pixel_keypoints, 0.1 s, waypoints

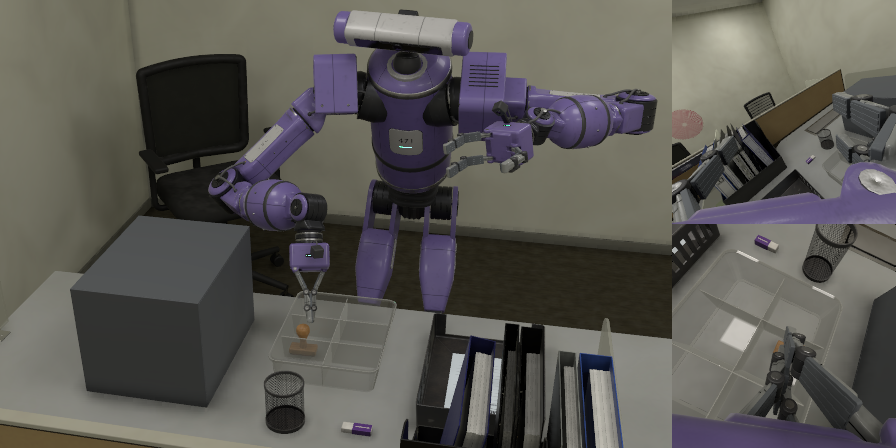R -58 210 1970, 2 99 -11, -100 2 -3, 0. L 287 -122 1803, -66 40 -63, -73 -15 67, 128. Camera 1168, 0 -89 -45

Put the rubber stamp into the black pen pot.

R474546497485626496458625498 L667382500
